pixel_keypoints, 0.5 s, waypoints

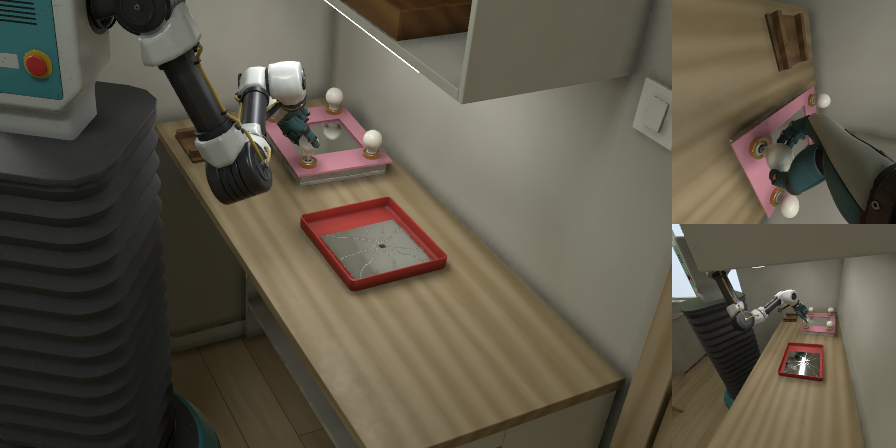R -64 -188 1963, 54 61 58, -58 -24 78, 36, tips 16 20 124, 24 71 125, 6 71 125, -10 42 56, -22 41 52. Base. Camera 1033, 6 -83 -55

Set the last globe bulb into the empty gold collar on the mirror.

R440325502476382505465377499t500499500i500501500m500501500r500499500l500500501 B500500500
